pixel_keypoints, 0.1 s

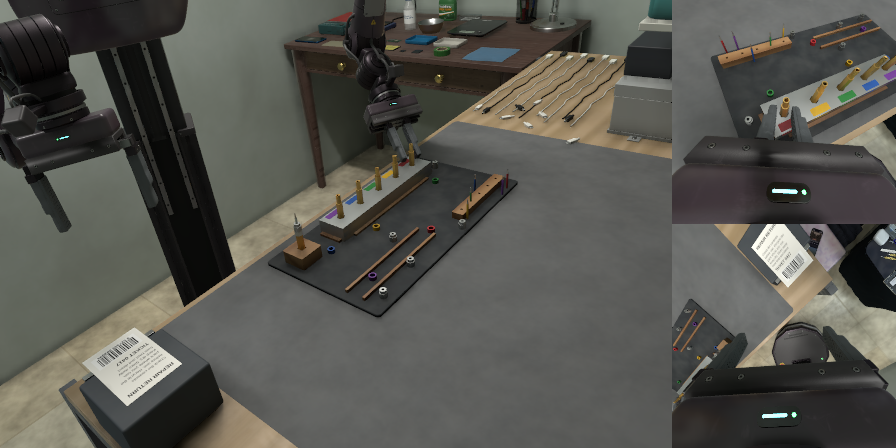R -303 -19 695, 24 88 42, -96 27 -1, 110. L 152 -146 1089, 33 90 -27, -94 28 -21, 20. Base. Camera 539, -13 -83 -54

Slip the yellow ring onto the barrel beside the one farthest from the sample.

R230348500 L550317499563393499581386499 B500500500
